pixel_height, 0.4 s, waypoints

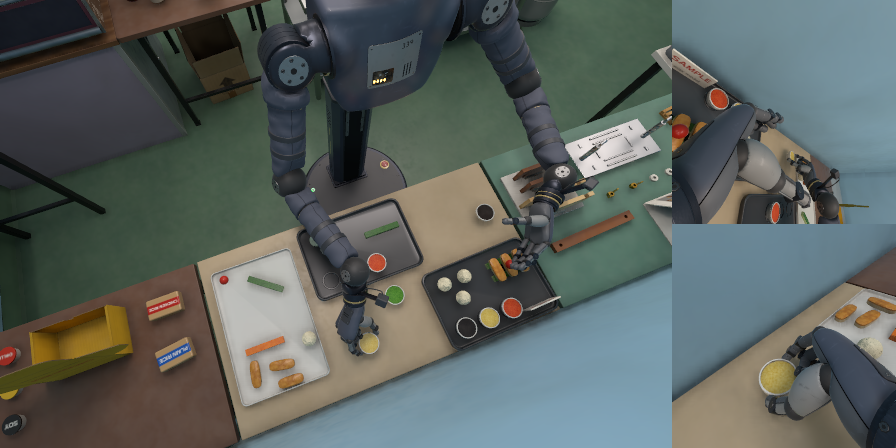R 73 998 -14, 49 77 -42, -65 0 -76, 34, tips 15 12 124, 15 78 125, 7 43 70, -10 40 63, -21 39 56. L 422 819 214, -92 -9 -39, -33 -36 87, 96, tips 15 12 123, 21 -106 124, 4 -106 125, -13 -107 122, -28 -104 102. Base. Camera 1041, -1 95 31, 100 1 0

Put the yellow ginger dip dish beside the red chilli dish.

R360309069500478500485t501510499i501491499m500500496r500500496l501501498 L513243222500500500500
